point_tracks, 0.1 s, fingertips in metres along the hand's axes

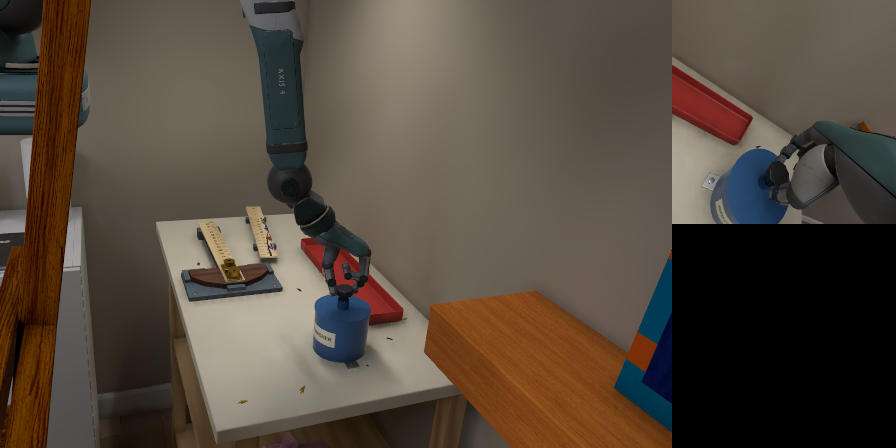R 16 119 1066, -8 93 35, 99 3 14, 14, tips 9 27 125, 21 67 125, 6 44 71. Camera 618, 8 -93 -36
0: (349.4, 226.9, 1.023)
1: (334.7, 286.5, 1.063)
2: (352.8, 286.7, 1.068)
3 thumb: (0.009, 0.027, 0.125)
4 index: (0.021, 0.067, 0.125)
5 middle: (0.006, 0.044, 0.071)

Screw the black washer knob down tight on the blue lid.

0: (349.2, 226.7, 1.022)
1: (338.1, 286.4, 1.063)
2: (348.9, 286.6, 1.066)
3 thumb: (0.019, 0.041, 0.121)
4 index: (0.017, 0.054, 0.121)
